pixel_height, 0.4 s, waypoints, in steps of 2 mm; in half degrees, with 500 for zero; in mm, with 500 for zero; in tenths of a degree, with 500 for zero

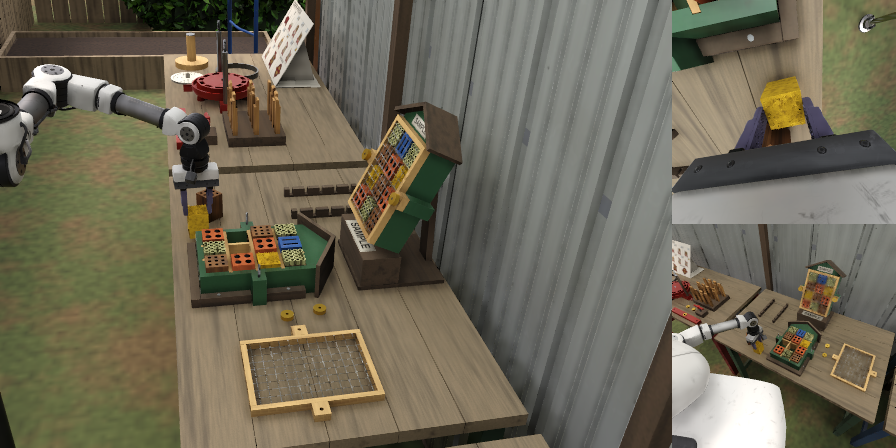R -309 893 1564, 0 100 0, -96 0 -29, 50. Base. Camera 1730, 3 51 86, 100 -6 0

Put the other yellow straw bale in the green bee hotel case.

R199182459500449500495
